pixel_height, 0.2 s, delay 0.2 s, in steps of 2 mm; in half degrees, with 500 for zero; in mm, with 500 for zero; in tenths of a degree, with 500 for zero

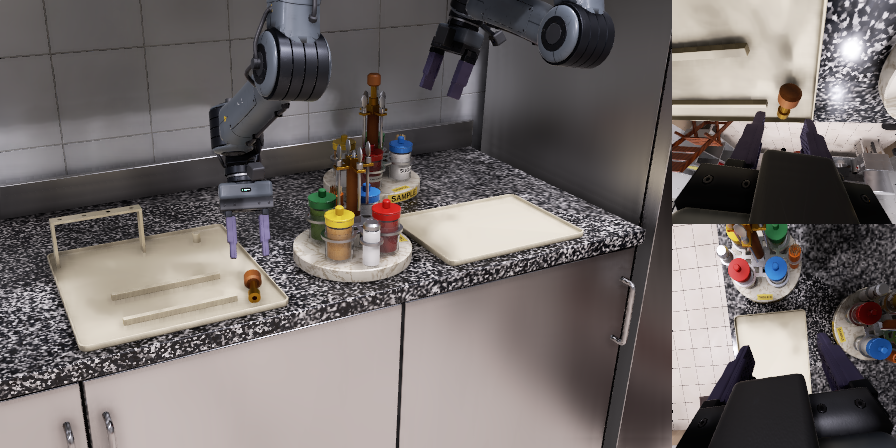R 214 375 1579, -32 93 -19, -52 0 86, 80. L -152 605 1287, 8 88 -47, 98 0 18, 46. Base. Camera 1522, 0 39 92, 100 -1 0

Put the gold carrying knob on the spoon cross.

R440087574 L251261447499502500500
